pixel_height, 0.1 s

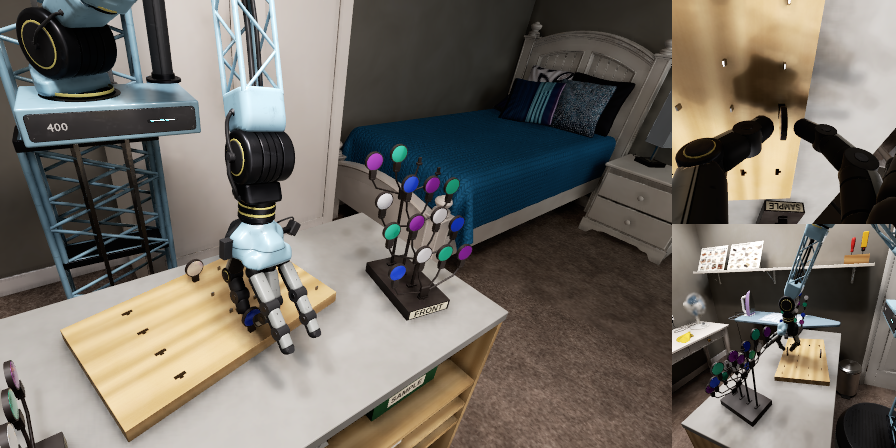R -108 495 518, -4 99 -16, 75 -7 -66, 21, tips 0 -23 176, 30 124 157, 0 21 178, -30 125 157. Base. Camera 573, 5 51 86, 100 -9 0

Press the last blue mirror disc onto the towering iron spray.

R250308078500500500494t500504500i500500500m500496500r500500500 B500500500
